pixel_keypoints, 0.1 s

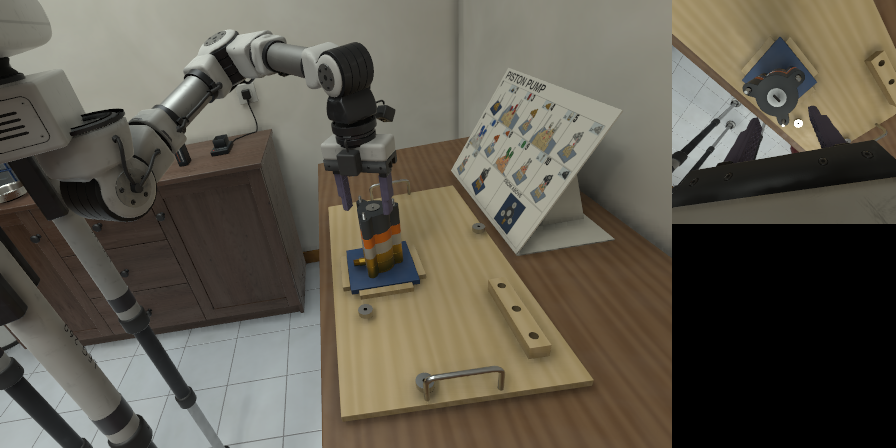R 54 -34 659, 18 83 53, 87 11 -48, 66. Base. Camera 504, -17 -84 -52

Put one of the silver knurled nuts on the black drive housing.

R509387414499486426546497418
